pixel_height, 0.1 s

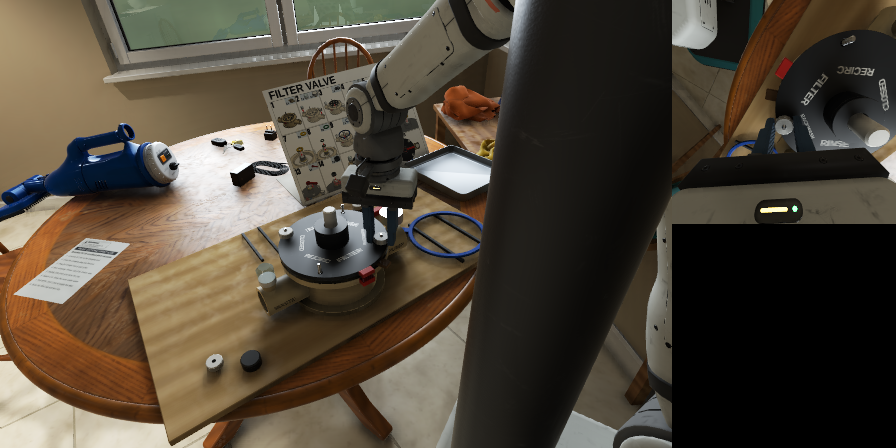R 38 402 530, 0 100 -1, -95 0 32, 25. Base. Camera 529, -6 57 82, 100 10 0

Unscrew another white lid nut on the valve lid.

R381234127502448501488 B500500500
